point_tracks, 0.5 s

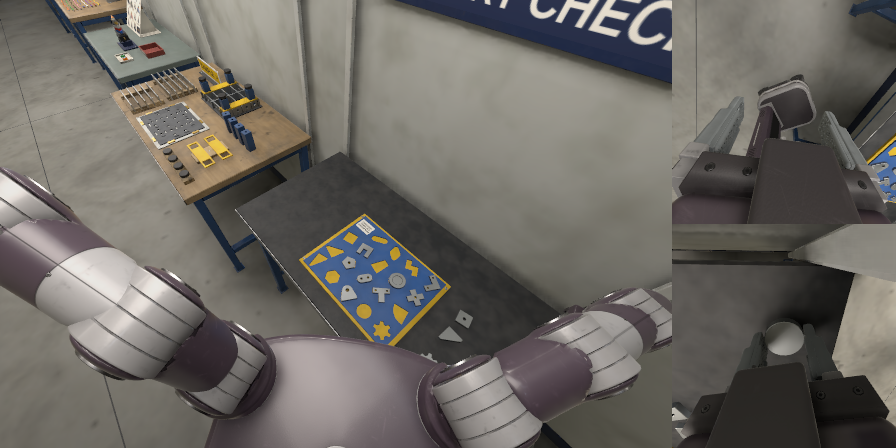R 693 332 811, 1 59 81, 79 49 -37, 47. L -427 238 672, 0 60 80, 65 -61 46, 94. Base. Camera 877, 0 -60 -80
0: (592.4, 320.2, 0.714)
1: (550.1, 324.9, 0.823)
2: (574.4, 339.1, 0.799)
10: (138.4, 299.7, 0.576)
11: (186.7, 300.4, 0.698)
12: (144.3, 335.3, 0.646)
base: (0.000, 0.000, 0.000)

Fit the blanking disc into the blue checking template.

0: (572.6, 312.0, 0.690)
1: (533.0, 319.4, 0.796)
2: (554.0, 330.8, 0.777)
10: (138.3, 299.8, 0.576)
11: (186.6, 300.5, 0.698)
12: (144.3, 335.3, 0.646)
